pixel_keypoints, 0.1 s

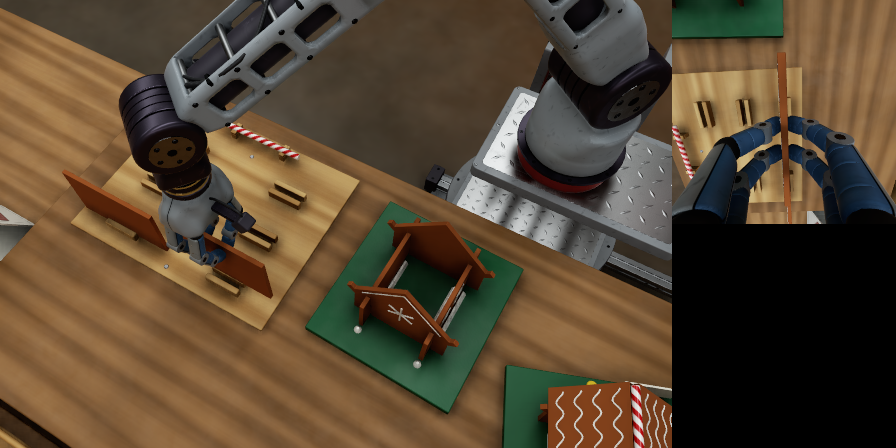R -169 24 841, 3 50 87, -52 75 -41, 1, tips 18 -7 146, 18 9 146, -18 10 146, -18 -7 146. Base. Camera 878, -1 -49 -87

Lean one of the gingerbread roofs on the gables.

R362420444390495447382508450t500520488i500469481m500470482r500530481 B500500500
